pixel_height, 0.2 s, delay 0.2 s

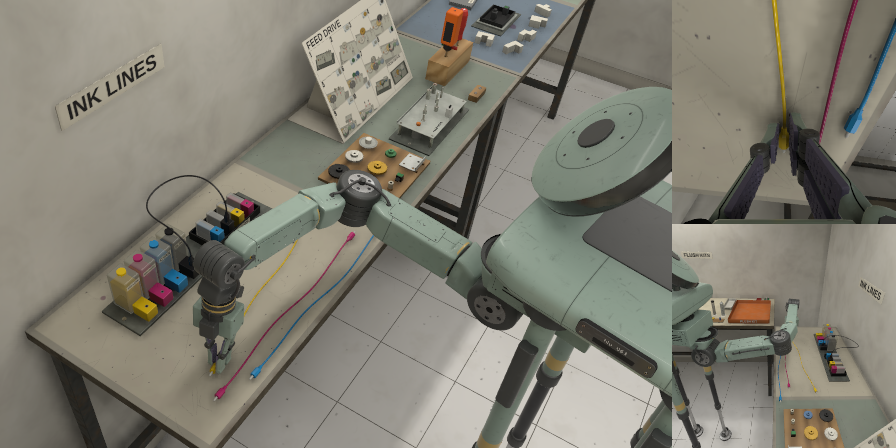R -166 1171 799, -5 99 -14, 93 0 -37, 11. Base. Camera 1192, 4 70 71, 100 -6 0

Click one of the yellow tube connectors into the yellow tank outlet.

R214348048505496501489 B500500500
